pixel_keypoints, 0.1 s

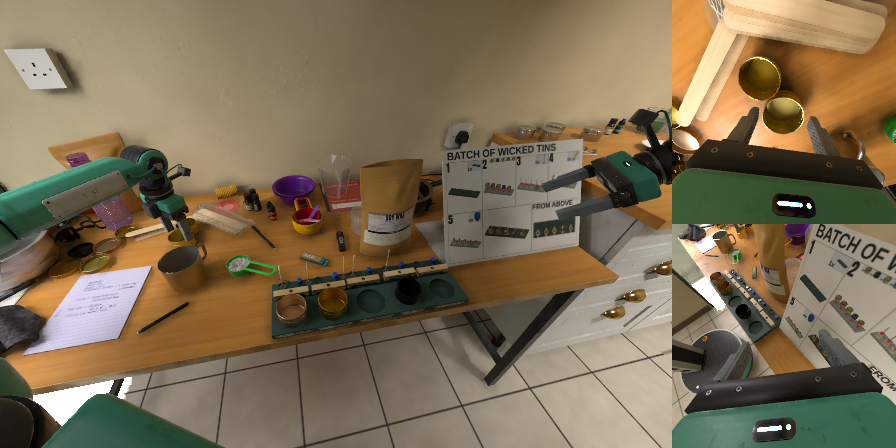R 449 -51 524, -72 34 60, 35 -58 74, 100. L -442 22 724, 0 79 62, 88 29 -37, 72. Base. Head 18 38. Camera 517, 0 -79 -62

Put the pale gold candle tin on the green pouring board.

R802420500727485500710441500 L328464514 B500500500 E499500
